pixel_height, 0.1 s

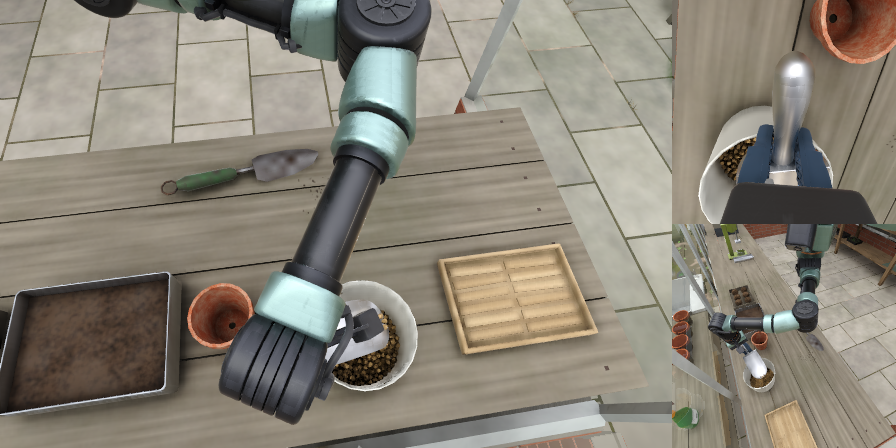R -44 525 78, -3 98 20, -27 -20 94, 17. Camera 693, 2 90 44, 100 -2 0

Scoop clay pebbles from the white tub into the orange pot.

R289347165506503483483
